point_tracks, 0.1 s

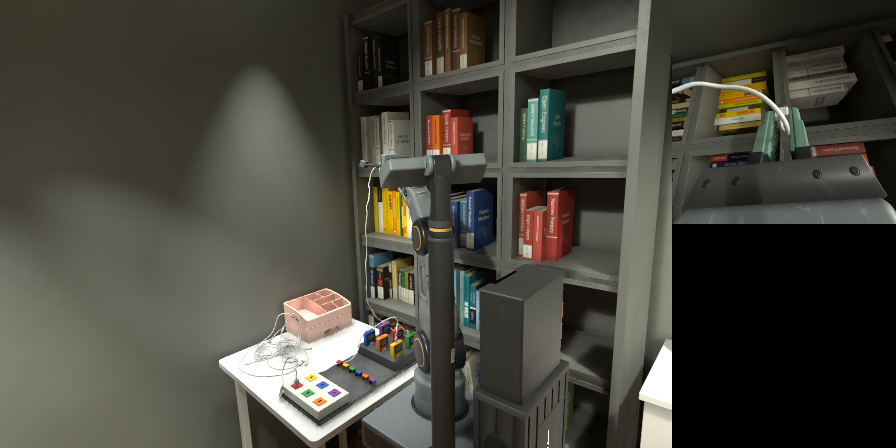R 184 -215 1455, -14 -15 98, -7 -99 -16, 15. Base. Camera 762, -6 -98 -18
0: (392.2, 166.6, 1.338)
1: (383.5, 171.1, 1.458)
2: (383.0, 162.0, 1.453)
base: (0.000, 0.000, 0.000)

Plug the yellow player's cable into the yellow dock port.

0: (399.8, 157.3, 1.310)
1: (391.8, 155.9, 1.428)
2: (391.8, 149.0, 1.420)
